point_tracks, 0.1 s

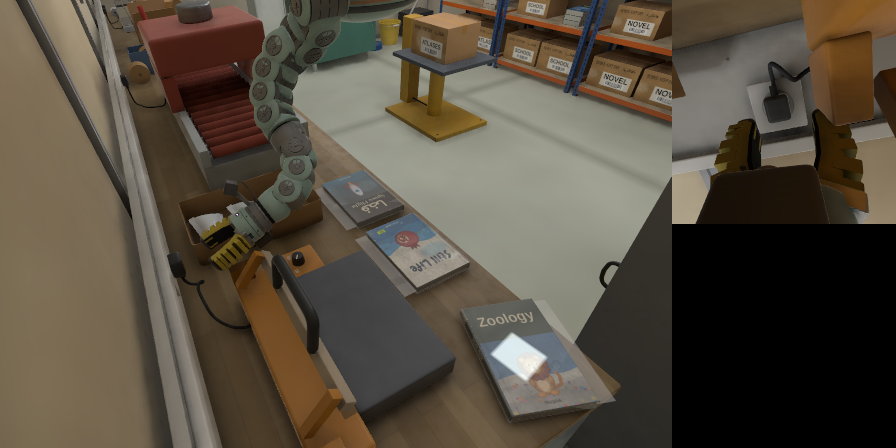R -238 53 751, -79 61 -11, 48 50 -72, 52. Camera 630, -7 -76 -64
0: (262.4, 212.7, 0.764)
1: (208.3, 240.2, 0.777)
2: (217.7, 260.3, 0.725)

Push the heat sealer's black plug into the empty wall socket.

0: (287.1, 204.5, 0.763)
1: (239.2, 241.8, 0.766)
2: (244.5, 250.1, 0.743)
